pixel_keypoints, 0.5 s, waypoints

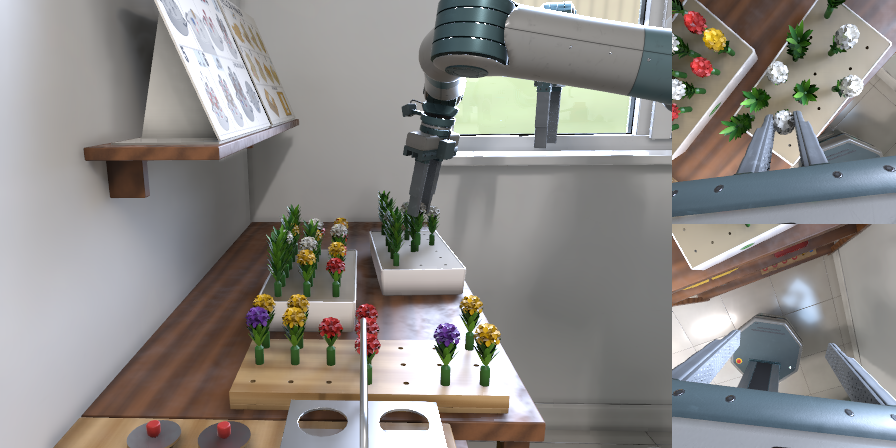R 478 -191 1226, 1 97 23, 50 -20 84, 128. L 178 -33 1157, -14 92 36, 69 -17 70, 29. Base. Camera 401, -1 -97 -23

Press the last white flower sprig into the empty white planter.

R712293500701378500713370500 L593400501587478499576482503 B500501500
